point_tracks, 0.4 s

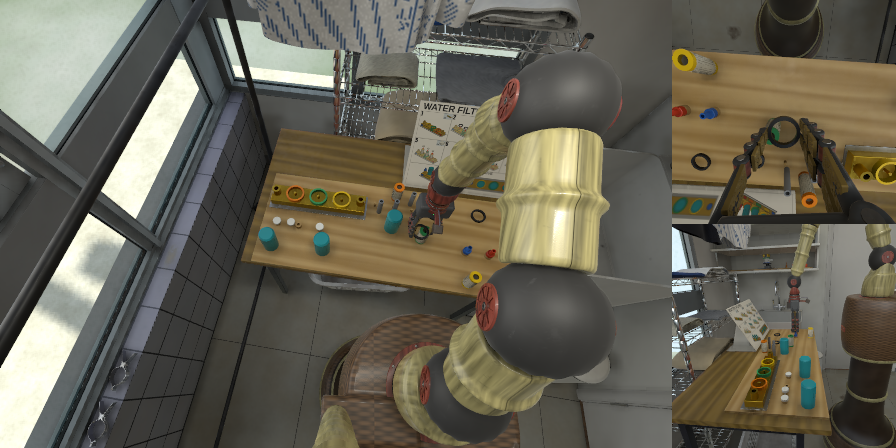R 272 17 1015, 0 45 89, -100 -4 3, 50. Base. Camera 1070, 0 -44 -90
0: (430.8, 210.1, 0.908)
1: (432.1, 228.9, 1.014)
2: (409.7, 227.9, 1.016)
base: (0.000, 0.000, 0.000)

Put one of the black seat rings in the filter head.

0: (396.7, 197.1, 0.927)
1: (399.5, 216.7, 1.034)
2: (380.5, 215.9, 1.035)
